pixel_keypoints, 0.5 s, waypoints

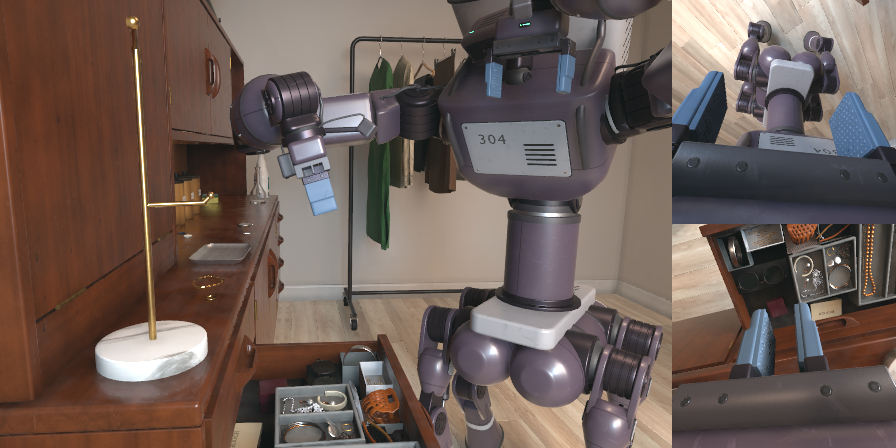R -19 -30 740, 28 95 9, 4 9 -100, 21. L 295 -211 722, -1 99 16, -76 -11 64, 94. Camera 449, 1 -99 -16

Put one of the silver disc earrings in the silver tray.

R479535372519649347506665345 L694172500
